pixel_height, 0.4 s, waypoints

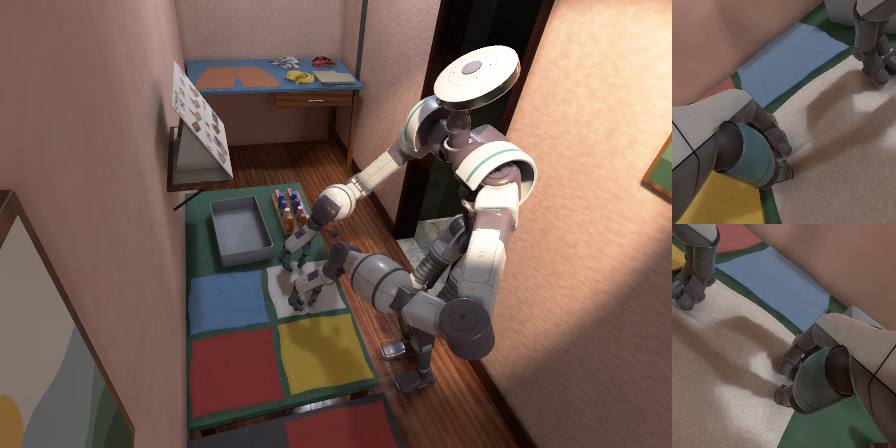R -66 1087 1112, 3 100 1, -93 3 -37, 18, tips 22 53 153, 30 91 154, 6 91 155. L -16 1087 929, 4 100 0, 98 -4 20, 13, tips 22 -52 154, 30 -83 155, 6 -88 154. Base. Camera 1110, 4 62 78, 100 -7 0

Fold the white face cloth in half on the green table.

R297264024500500499489t500507497i500496500m500496499 L308301023500500499489t501492497i499505499m500503499 B500500500
